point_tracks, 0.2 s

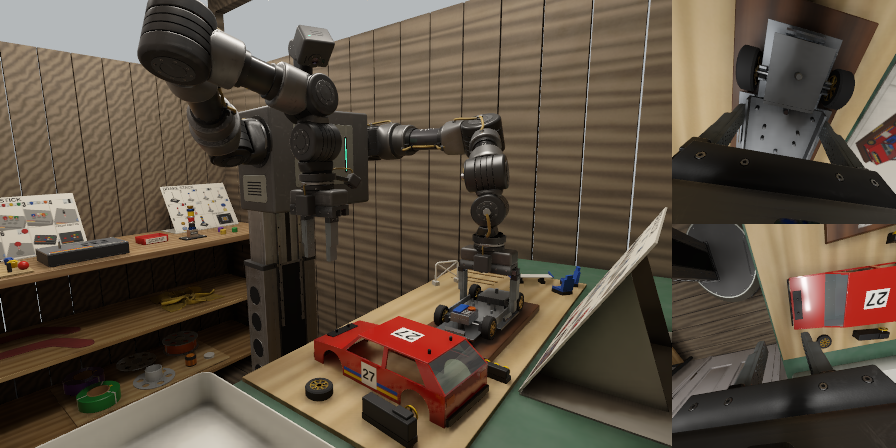R -30 55 750, 3 99 15, 75 8 -66, 47. L 341 174 880, 3 99 16, 75 8 -66, 99. Base. Camera 1215, -3 -99 -16
0: (316.9, 189.1, 0.731)
1: (307.1, 249.4, 0.772)
2: (332.5, 253.8, 0.727)
10: (487.8, 248.0, 0.861)
11: (513.8, 305.7, 0.841)
12: (460.8, 294.5, 0.919)
base: (0.000, 0.000, 0.000)

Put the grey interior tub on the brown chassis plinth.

0: (317.1, 189.1, 0.731)
1: (307.2, 249.3, 0.772)
2: (332.6, 253.7, 0.727)
10: (488.0, 248.1, 0.860)
11: (516.6, 306.4, 0.837)
12: (458.6, 294.0, 0.922)
